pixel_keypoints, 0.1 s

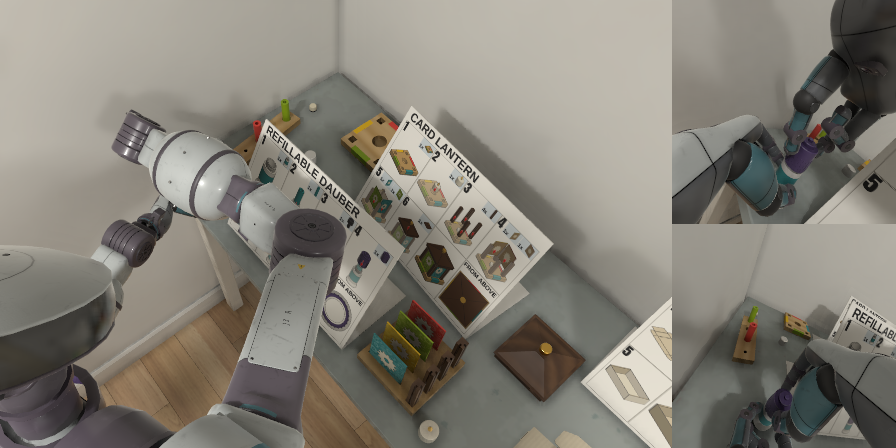R -287 -105 1351, -1 51 86, 92 -32 21, 18, tips 20 31 153, 23 82 154, 9 56 79. L -296 -64 1407, 80 -1 60, 37 79 -49, 15, tips 22 -34 153, 23 -83 154, 9 -56 79. Base. Camera 1191, 0 -53 -85

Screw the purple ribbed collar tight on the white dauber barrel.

R365383500371433502381431497t499500500i500499500m500500500 L330458501380464503377455498t501478493i504525492m500501501 B500500500
